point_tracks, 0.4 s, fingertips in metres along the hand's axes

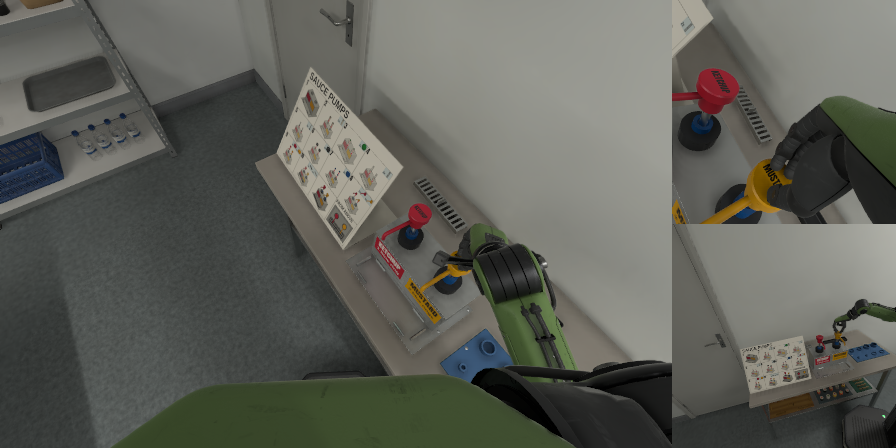R 259 71 650, 0 48 88, 42 -79 43, 14, tips 15 33 124, 24 61 125, 6 61 125, -10 40 66. Base. Camera 879, 0 -50 -86
0: (488.1, 230.9, 0.545)
1: (461.2, 265.3, 0.643)
2: (465.4, 251.3, 0.657)
3 thumb: (0.015, 0.033, 0.124)
4 index: (0.024, 0.061, 0.125)
5 middle: (0.006, 0.061, 0.125)
6 ring: (-0.010, 0.040, 0.066)
base: (0.000, 0.000, 0.000)

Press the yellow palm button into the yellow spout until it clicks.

0: (488.5, 229.5, 0.550)
1: (461.6, 264.1, 0.647)
2: (466.0, 249.1, 0.663)
3 thumb: (0.015, 0.030, 0.125)
4 index: (0.023, 0.062, 0.125)
5 middle: (0.006, 0.062, 0.126)
6 ring: (-0.010, 0.041, 0.066)
